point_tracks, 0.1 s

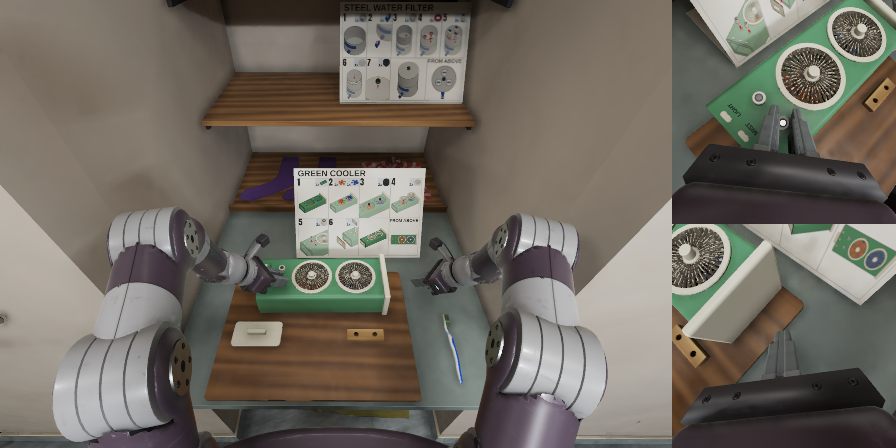R 235 165 886, -47 30 83, 64 -53 55, 0. L -155 152 850, 49 28 82, 62 55 -56, 17. Base. Camera 812, 0 -72 -69
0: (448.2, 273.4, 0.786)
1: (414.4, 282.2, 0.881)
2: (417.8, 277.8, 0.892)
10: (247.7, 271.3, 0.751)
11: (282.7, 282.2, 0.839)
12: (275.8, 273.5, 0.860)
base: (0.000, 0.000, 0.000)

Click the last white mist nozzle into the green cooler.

0: (448.8, 273.6, 0.786)
1: (414.8, 282.5, 0.880)
2: (418.2, 278.0, 0.891)
10: (257.9, 271.1, 0.751)
11: (290.2, 280.1, 0.844)
12: (286.4, 275.4, 0.855)
